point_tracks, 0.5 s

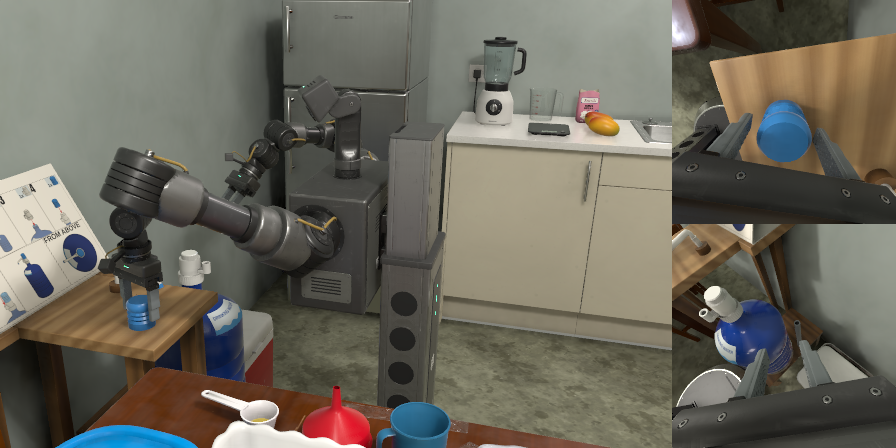R -337 -45 1954, -56 81 -18, -62 -26 74, 41. L -421 183 1404, -1 94 33, -80 -21 57, 80. Base. Camera 1458, 1 -94 -33
0: (246.2, 176.1, 1.976)
1: (228.1, 210.4, 1.932)
2: (218.0, 205.5, 1.976)
10: (134.6, 256.3, 1.364)
11: (125.7, 301.5, 1.432)
12: (154.6, 314.5, 1.375)
base: (0.000, 0.000, 0.000)

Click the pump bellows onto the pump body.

0: (246.2, 175.9, 1.976)
1: (228.1, 210.3, 1.932)
2: (218.1, 205.4, 1.976)
10: (134.9, 256.0, 1.363)
11: (128.2, 302.2, 1.427)
12: (152.5, 313.1, 1.379)
